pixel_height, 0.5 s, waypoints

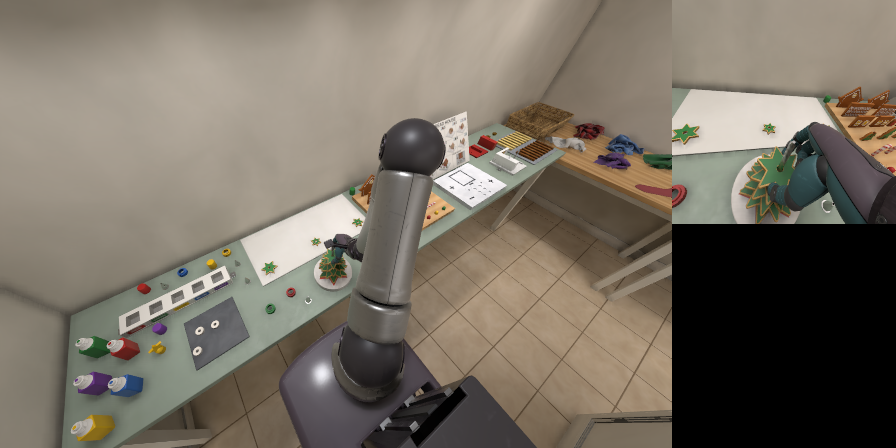R -10 743 490, -37 93 -2, -7 0 100, 28, tips 15 17 124, 14 74 125, 7 45 63, -10 43 56, -22 41 51. Base. Camera 890, 0 76 65, 100 0 0

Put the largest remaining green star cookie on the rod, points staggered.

R332253147500500500511t500494500i501509500m500500506r500498504l500499503
